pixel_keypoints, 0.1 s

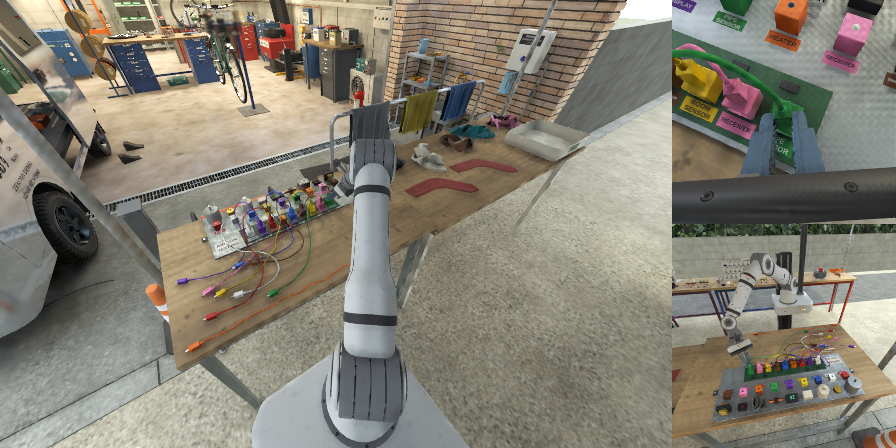R -18 -122 1058, -53 35 77, 50 -61 62, 12. Base. Camera 708, 0 -72 -70

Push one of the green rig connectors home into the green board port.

R510441509494462512496459504 B500500500
